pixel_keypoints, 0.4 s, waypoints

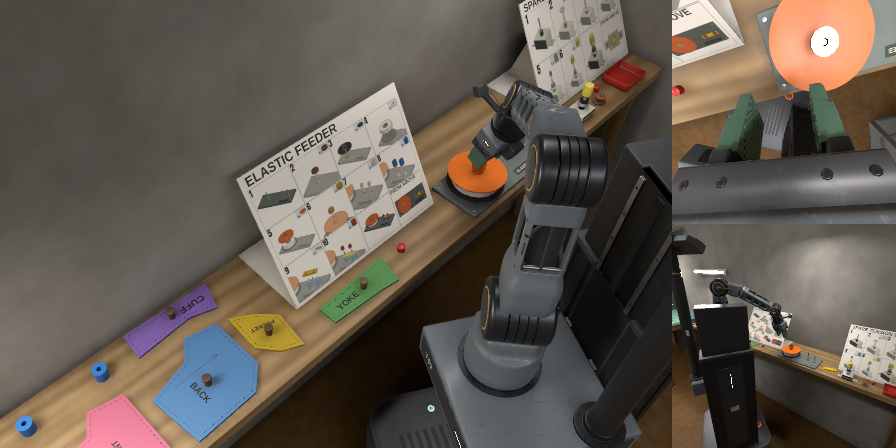R 315 -147 1372, -20 40 89, 79 -47 39, 44. Base. Camera 1906, 0 -66 -75

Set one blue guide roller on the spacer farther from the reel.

R661371488626425488648406488 B500500500
